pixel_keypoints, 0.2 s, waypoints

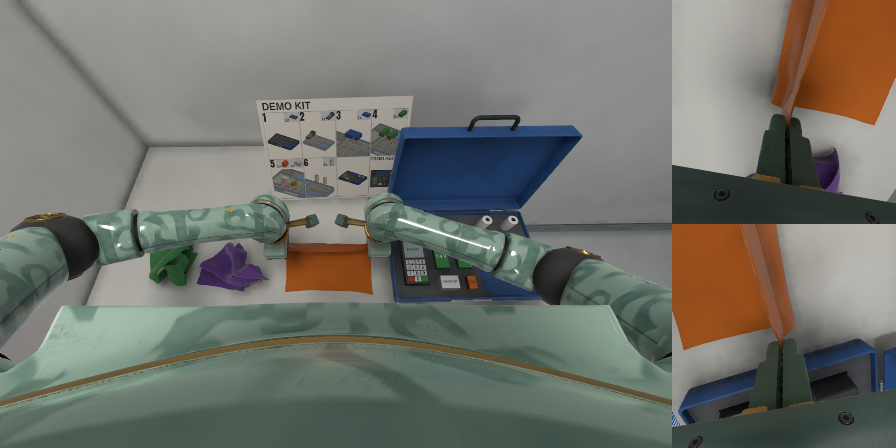R 96 49 699, 0 30 95, -1 -95 30, 2. L -136 52 698, -1 30 95, 2 95 -30, 2. Base. Head 0 63. Camera 740, 0 -45 -89

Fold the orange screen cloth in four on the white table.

R542532511534544515535537510 L439525503448539509448531504 B500500500 E498498
